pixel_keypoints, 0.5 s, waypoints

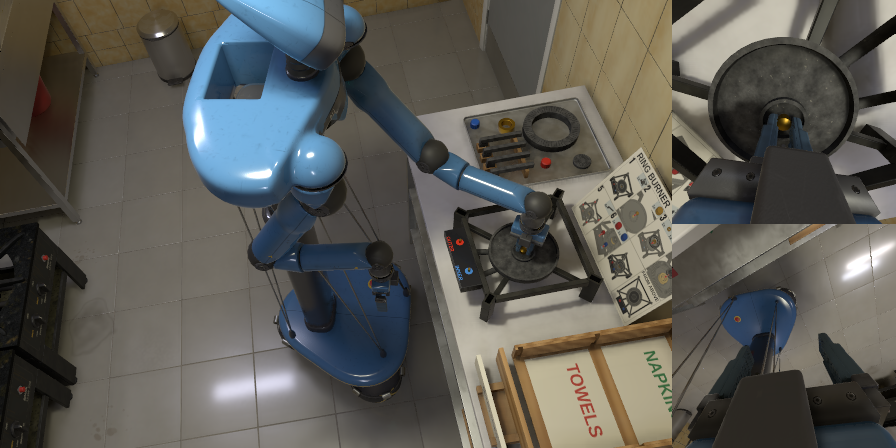R 142 203 1820, 12 54 84, -12 84 -52, 94. L 559 70 1820, 10 54 84, -88 -34 33, 20. Base. Camera 1716, -12 -54 -83

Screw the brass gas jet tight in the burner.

R544572500 L692501500686529499687537501 B500500500
